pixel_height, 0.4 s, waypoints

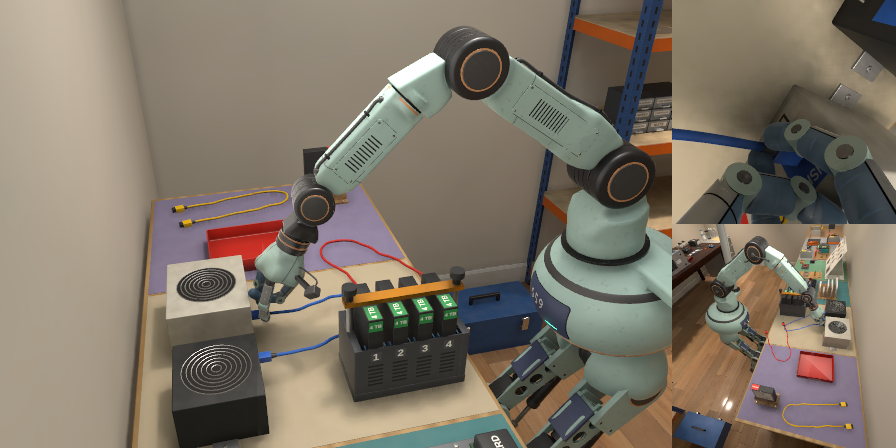R -157 700 899, -43 90 -10, -87 -45 -20, 24, tips 0 28 103, 10 -12 142, -10 -13 143. Base. Camera 757, -1 49 87, 100 2 0

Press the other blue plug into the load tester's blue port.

R253312057500500502486t500500500i482510495m518509495 B500500500
